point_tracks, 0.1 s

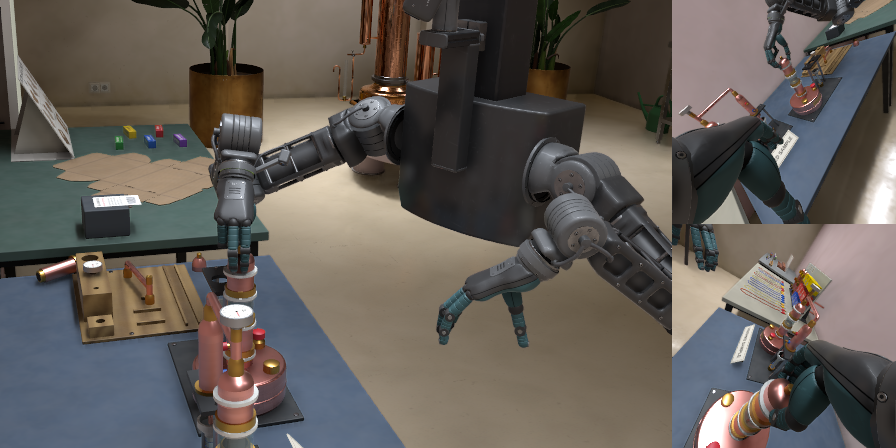R -165 61 1473, -5 94 33, 0 33 -94, 39, tips 15 19 124, 24 74 125, 6 73 125, -10 43 56. L 224 169 1288, -5 94 35, 99 10 -13, 96, tips 15 12 123, 21 -106 124, 4 -106 125, -13 -107 122. Base. Camera 851, 5 -94 -35
0: (240.8, 192.2, 1.433)
1: (241.5, 252.1, 1.501)
2: (238.0, 264.7, 1.445)
3: (0.015, 0.019, 0.124)
4: (0.024, 0.074, 0.125)
5: (0.006, 0.073, 0.125)
6: (-0.010, 0.043, 0.056)
10: (492.4, 261.5, 1.246)
11: (521.9, 339.0, 1.280)
12: (444.7, 329.6, 1.295)
13: (0.015, 0.012, 0.123)
14: (0.021, -0.106, 0.124)
15: (0.004, -0.106, 0.125)
16: (-0.013, -0.107, 0.122)
base: (0.000, 0.000, 0.000)

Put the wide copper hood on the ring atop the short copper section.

0: (240.9, 193.7, 1.434)
1: (241.1, 255.0, 1.495)
2: (238.4, 264.5, 1.453)
3: (0.016, 0.037, 0.120)
4: (0.023, 0.063, 0.124)
5: (0.006, 0.065, 0.123)
10: (492.4, 261.5, 1.246)
11: (521.8, 338.9, 1.280)
12: (444.7, 329.6, 1.295)
